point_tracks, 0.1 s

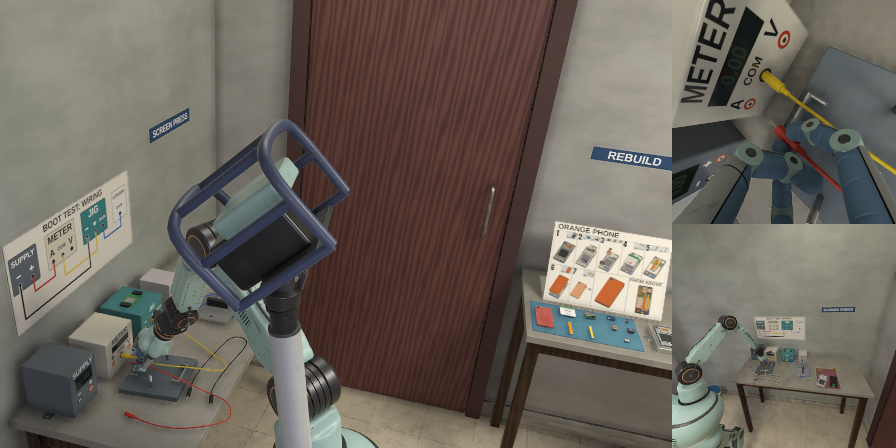R -564 391 1737, -62 64 44, 76 64 13, 16, tips 0 25 106, 12 4 144, -9 2 142. Base. Camera 2006, 8 -90 -43
0: (156.3, 337.6, 1.684)
1: (130.4, 357.6, 1.735)
2: (140.4, 365.3, 1.739)
3: (0.000, 0.025, 0.106)
4: (0.012, 0.004, 0.144)
5: (-0.009, 0.002, 0.142)
base: (0.000, 0.000, 0.000)

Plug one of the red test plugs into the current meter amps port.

0: (155.9, 337.2, 1.684)
1: (132.0, 358.6, 1.736)
2: (137.8, 363.2, 1.738)
3: (0.000, 0.025, 0.107)
4: (0.000, 0.002, 0.138)
5: (0.002, 0.001, 0.136)
